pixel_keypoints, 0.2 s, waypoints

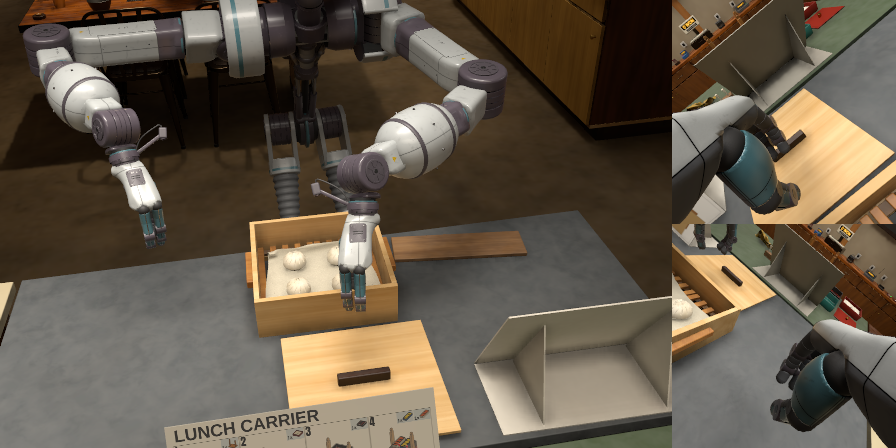R -412 22 1638, 4 82 56, 39 51 -77, 24, tips 21 35 153, 30 80 155, 6 80 154. L 37 143 1512, 4 81 58, 4 -58 81, 46, tips 21 -25 153, 30 -91 154, 6 -91 155. Base. Camera 1125, -4 -83 -56

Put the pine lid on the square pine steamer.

R309446500317506500321521500t500501500i500500500m500501500 L519559470520610473522645468t500501500i500500500m500500500
